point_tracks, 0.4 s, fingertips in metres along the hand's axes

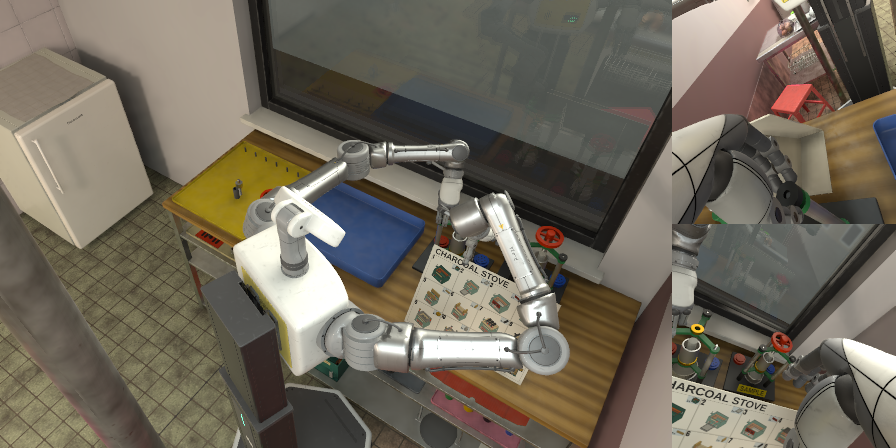R 392 69 1494, 1 68 74, 81 -43 39, 104, tips 9 -10 133, 25 112 135, 6 113 135, -11 113 131. L 362 -22 1872, 3 68 73, 19 -72 66, 21, tips 15 -31 134, 26 -68 135, 7 -68 135, -11 -46 60. Base. Camera 2407, -1 -67 -74
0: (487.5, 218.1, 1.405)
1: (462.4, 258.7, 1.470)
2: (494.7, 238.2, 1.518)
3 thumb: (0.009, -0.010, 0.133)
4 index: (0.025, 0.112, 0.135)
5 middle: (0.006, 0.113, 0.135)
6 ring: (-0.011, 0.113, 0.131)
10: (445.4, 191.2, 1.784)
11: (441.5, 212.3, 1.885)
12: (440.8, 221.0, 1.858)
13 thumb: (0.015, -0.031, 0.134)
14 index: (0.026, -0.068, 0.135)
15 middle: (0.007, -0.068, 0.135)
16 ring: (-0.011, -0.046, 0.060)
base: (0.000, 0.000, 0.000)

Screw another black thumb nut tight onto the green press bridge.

0: (487.8, 218.7, 1.405)
1: (462.7, 259.2, 1.469)
2: (495.0, 238.7, 1.517)
5 middle: (0.007, 0.113, 0.135)
10: (446.2, 191.9, 1.781)
11: (442.6, 212.7, 1.883)
12: (440.0, 221.7, 1.855)
14 index: (0.026, -0.071, 0.135)
15 middle: (0.007, -0.072, 0.135)
16 ring: (-0.011, -0.045, 0.061)
base: (0.000, 0.000, -0.001)
